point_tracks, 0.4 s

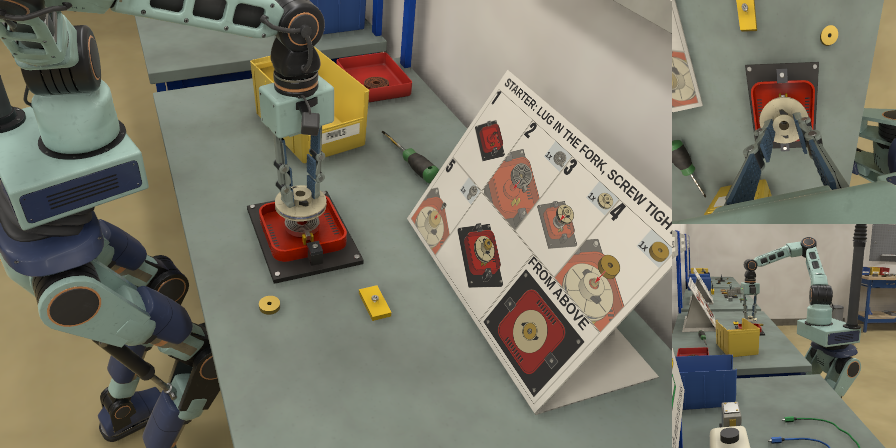R -57 -57 1066, 0 77 63, -86 33 -40, 34. Base. Camera 729, 0 -78 -63
0: (296.8, 122.7, 0.990)
1: (314.0, 182.4, 1.077)
2: (284.4, 192.6, 1.055)
base: (0.000, 0.000, 0.000)

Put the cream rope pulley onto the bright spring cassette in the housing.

0: (297.3, 126.5, 0.995)
1: (313.1, 186.0, 1.081)
2: (286.8, 195.3, 1.062)
